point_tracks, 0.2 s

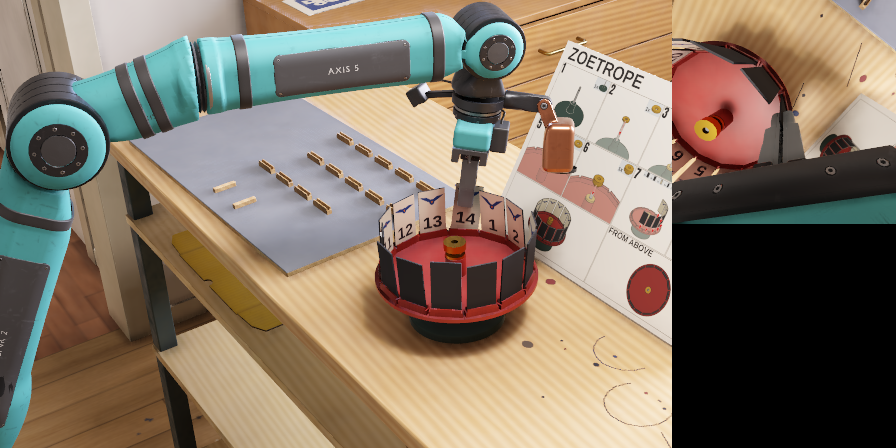R 179 -38 1541, -6 88 47, 20 -45 87, 1. Camera 888, -8 -86 -51
0: (475.5, 114.6, 1.484)
1: (464.5, 198.7, 1.532)
2: (466.1, 192.0, 1.550)

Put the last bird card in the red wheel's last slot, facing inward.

0: (458.8, 118.0, 1.481)
1: (459.3, 201.2, 1.532)
2: (461.1, 194.2, 1.549)
